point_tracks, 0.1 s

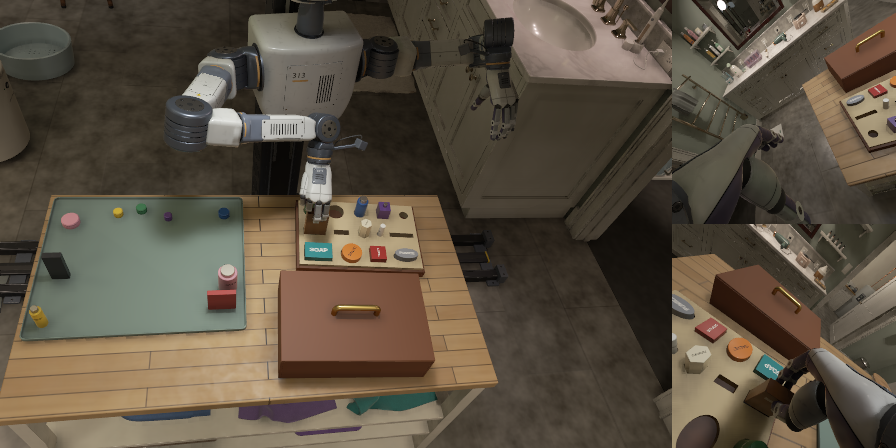R -46 -29 1356, -16 63 76, 5 78 -63, 17, tips 15 30 124, 24 61 125, 7 62 125, -10 43 56, -22 42 51. L 397 -275 1399, -15 61 77, -33 -77 54, 96, tips 15 12 123, 21 -106 124, 4 -106 125, -13 -107 122, -28 -104 102. Base. Camera 1153, 15 -61 -77
0: (324.0, 179.5, 1.264)
1: (317.2, 206.2, 1.367)
2: (317.6, 217.1, 1.344)
3: (0.015, 0.030, 0.124)
4: (0.024, 0.061, 0.125)
5: (0.007, 0.062, 0.125)
6: (-0.010, 0.043, 0.056)
7: (-0.022, 0.042, 0.051)
10: (501.6, 83.2, 1.306)
11: (473.4, 106.0, 1.431)
12: (494.5, 134.8, 1.368)
13: (0.015, 0.012, 0.123)
14: (0.021, -0.106, 0.124)
15: (0.004, -0.106, 0.125)
16: (-0.013, -0.107, 0.122)
17: (-0.028, -0.104, 0.102)
base: (0.000, 0.000, 0.000)

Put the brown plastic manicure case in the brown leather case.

0: (323.3, 182.1, 1.272)
1: (316.7, 210.5, 1.371)
2: (316.8, 217.0, 1.357)
3: (0.017, 0.044, 0.120)
4: (0.023, 0.053, 0.122)
5: (0.006, 0.054, 0.122)
6: (-0.011, 0.043, 0.055)
10: (501.5, 83.2, 1.306)
11: (473.3, 106.0, 1.431)
12: (494.4, 134.8, 1.368)
